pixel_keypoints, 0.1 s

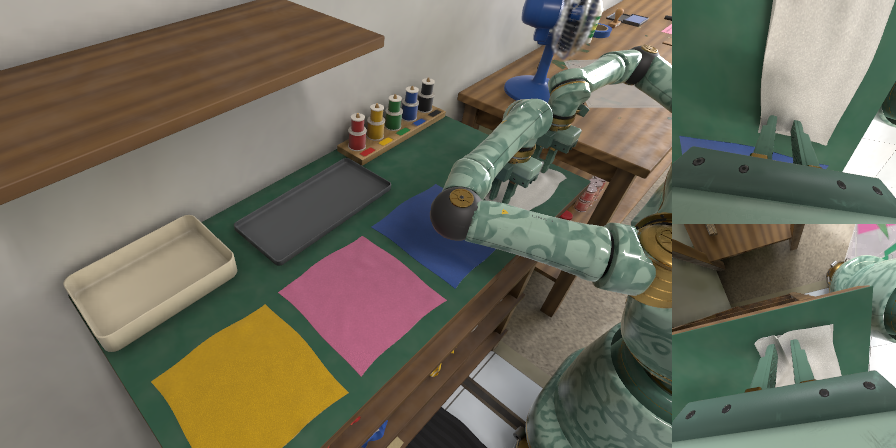R 520 -150 1115, 1 72 70, 68 50 -53, 20. L 384 -62 1023, 0 72 70, 68 51 -53, 21. Base. Camera 1480, 0 -72 -69

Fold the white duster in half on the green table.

R717352501696409499707417502 L676398502668466503655456500 B500500500
